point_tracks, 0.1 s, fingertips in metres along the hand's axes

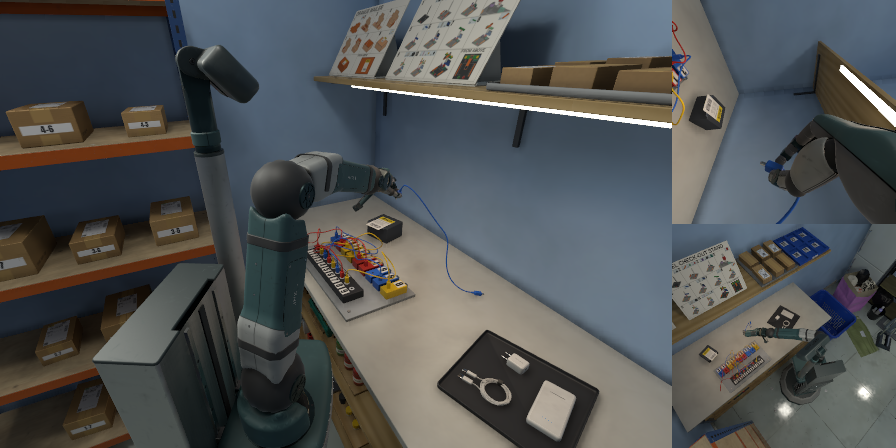R 192 -101 1041, 67 42 61, -14 -74 66, 2, tips 15 34 124, 16 57 126, 6 45 63. Base. Camera 742, -3 -89 -45
0: (373.2, 171.4, 0.968)
1: (397.0, 193.3, 1.034)
2: (395.2, 188.7, 1.048)
3 thumb: (0.015, 0.034, 0.124)
4 index: (0.016, 0.057, 0.126)
5 middle: (0.006, 0.045, 0.063)
base: (0.000, 0.000, 0.000)

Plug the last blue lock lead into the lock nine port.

0: (360.9, 180.6, 0.991)
1: (384.8, 201.5, 1.058)
2: (382.7, 197.6, 1.072)
3 thumb: (0.017, 0.045, 0.121)
4 index: (0.018, 0.046, 0.122)
